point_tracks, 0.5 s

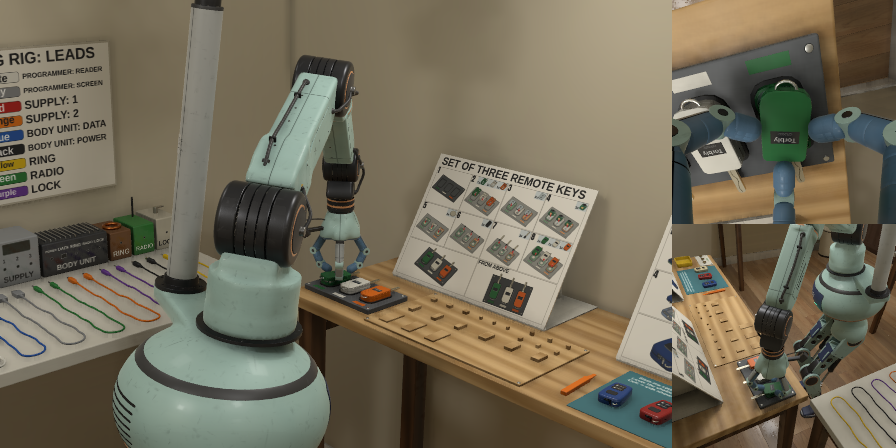R 7 112 2146, -2 95 31, 2 -31 95, 39, tips 0 -27 133, 24 15 133, -23 14 132. Base. Camera 770, 2 -95 -30
0: (339.3, 221.9, 2.110)
1: (338.2, 278.4, 2.118)
2: (338.5, 268.9, 2.174)
3: (0.000, -0.027, 0.133)
4: (0.024, 0.015, 0.133)
5: (-0.023, 0.014, 0.132)
base: (0.000, 0.000, 0.000)

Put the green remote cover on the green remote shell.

0: (338.4, 219.8, 2.110)
1: (339.9, 275.1, 2.126)
2: (335.3, 268.1, 2.167)
3: (0.000, -0.024, 0.132)
4: (0.021, 0.011, 0.131)
5: (-0.021, 0.013, 0.131)
